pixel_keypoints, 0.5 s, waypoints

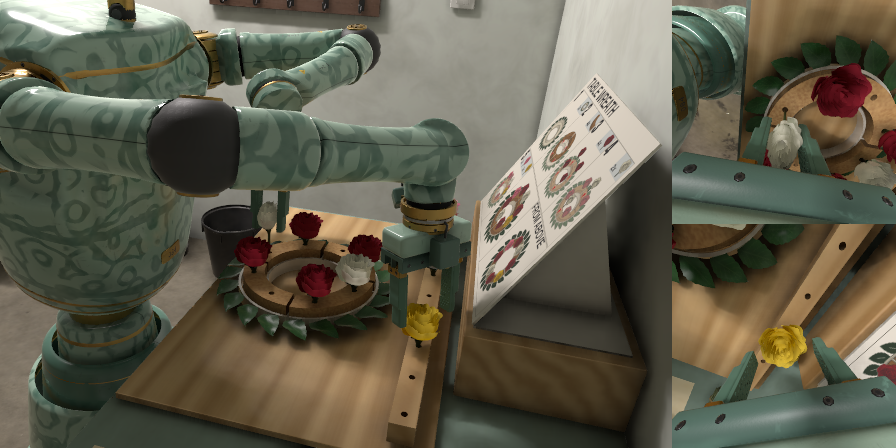R 118 113 743, 1 94 34, 86 -18 47, 70. L -114 -2 948, -8 94 33, 96 16 -21, 32. Base. Camera 523, 5 -90 -44

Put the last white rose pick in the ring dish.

R586537522556672521608644520 L436424518445527518419520516 B500500500
